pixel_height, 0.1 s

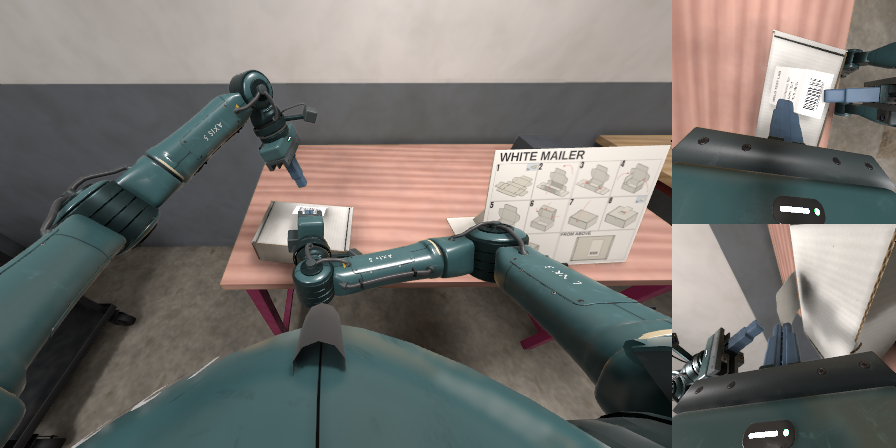R -63 374 373, -14 25 96, -3 97 -26, 0. L -86 333 453, 34 94 -4, -12 0 -99, 0. Base. Head -3 47. Camera 522, 0 73 68, 100 0 0

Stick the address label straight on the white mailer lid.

R308215148500499500504 L300180189500500500504 B500500500 E500500
